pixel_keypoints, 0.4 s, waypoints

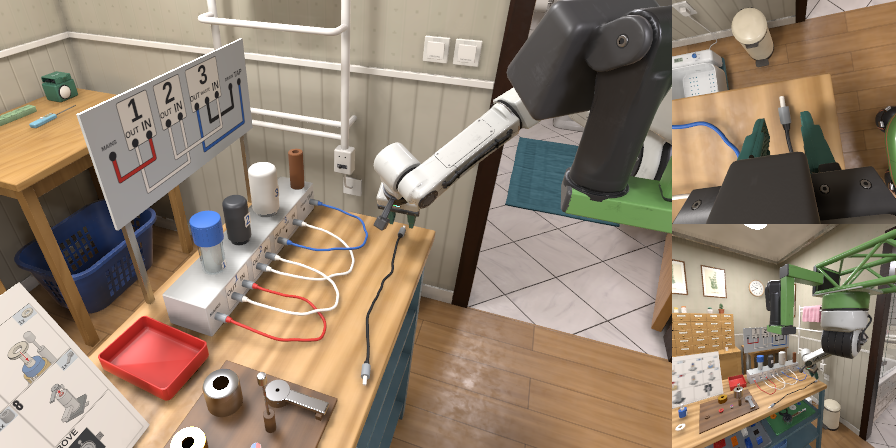R 160 -12 1137, 17 46 87, 93 21 -29, 38. Base. Camera 712, 0 -81 -58

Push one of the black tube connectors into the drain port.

R561475528552506526575513526 B500500500
